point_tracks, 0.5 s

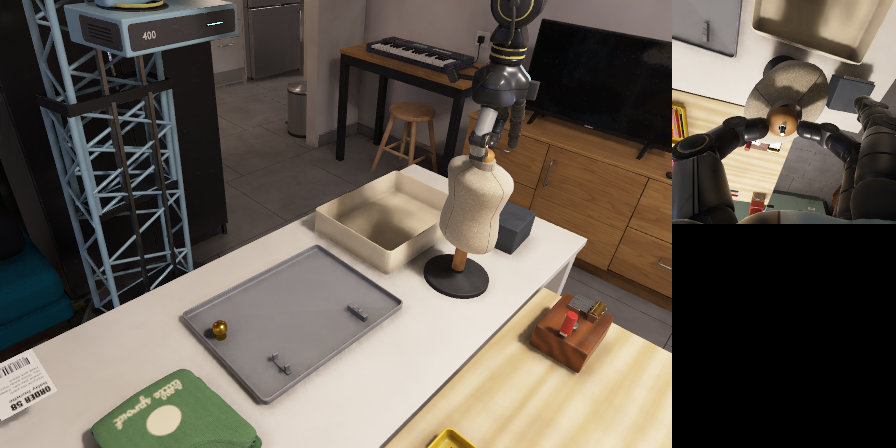R 295 -142 953, -4 83 55, 53 -45 72, 32, tips 0 -30 158, 30 96 176, 0 25 160, -30 95 176. Camera 717, 4 -83 -55
0: (497.9, 91.6, 0.887)
1: (480.0, 155.9, 0.934)
2: (488.3, 146.8, 0.972)
3: (0.000, -0.030, 0.158)
4: (0.030, 0.096, 0.176)
5: (0.000, 0.025, 0.160)
6: (-0.030, 0.095, 0.176)

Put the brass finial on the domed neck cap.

0: (484.1, 75.0, 0.869)
1: (465.7, 142.0, 0.914)
2: (477.0, 132.2, 0.956)
3: (0.000, -0.033, 0.158)
4: (0.030, 0.122, 0.158)
5: (0.000, 0.030, 0.160)
6: (-0.030, 0.122, 0.160)
